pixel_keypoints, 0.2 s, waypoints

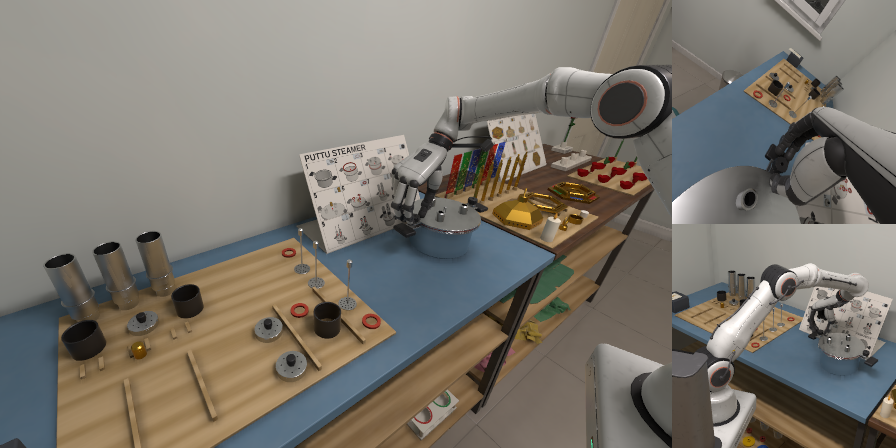R 223 -26 918, -2 86 51, -83 27 -49, 35, tips 21 38 176, 33 95 178, 9 95 178, -14 57 94, -30 56 84. Base. Camera 571, 2 -86 -50

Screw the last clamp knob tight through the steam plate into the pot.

R584425500583482498572489502t500504500i500496500m500495500l500500500 B500500500
